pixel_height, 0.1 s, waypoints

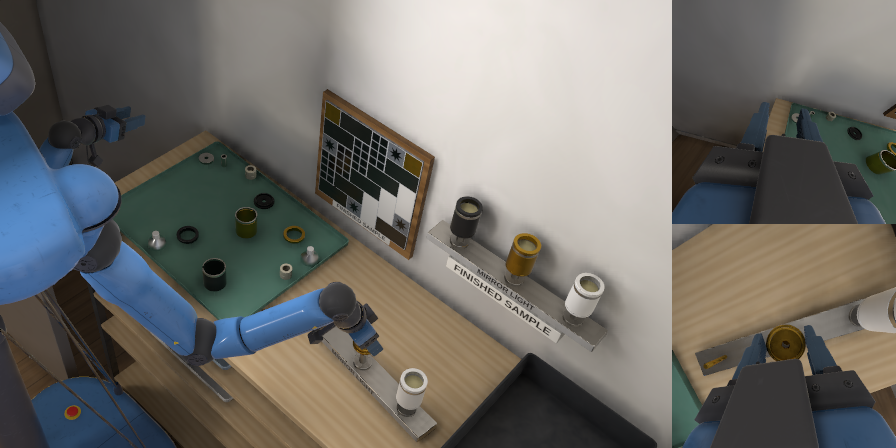R 182 1459 1016, 38 90 23, 53 0 -85, 56. L -428 1340 1598, 55 32 77, 81 0 -58, 42. Base. Camera 1573, 5 73 68, 100 -8 0

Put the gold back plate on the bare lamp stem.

R367340105500499500486 L132115233 B500500500
